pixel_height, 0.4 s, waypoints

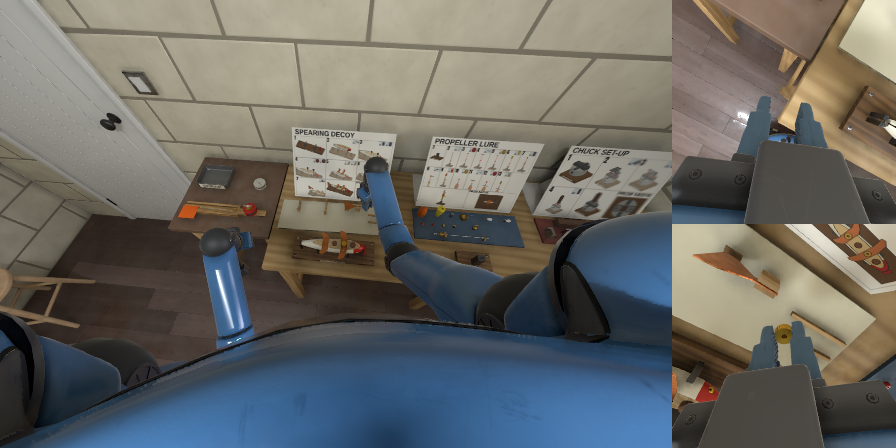R 130 776 518, 0 100 1, 78 0 62, 17. L -314 706 318, -10 91 41, 97 0 25, 28. Camera 863, 0 87 49, 100 0 0

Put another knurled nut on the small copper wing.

R358208115500415500483 L244242157
